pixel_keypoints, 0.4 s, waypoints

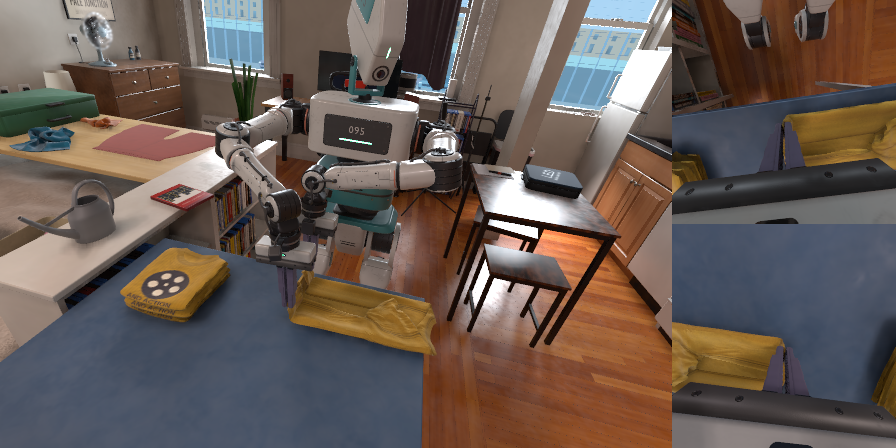R -116 189 812, -3 88 48, -97 -14 20, 5. L -77 117 939, -11 89 45, 97 20 -16, 5. Base. Camera 1442, 9 -86 -51

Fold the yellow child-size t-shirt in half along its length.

R462544481466607481459606479 L487496484484554484479552482 B500500500
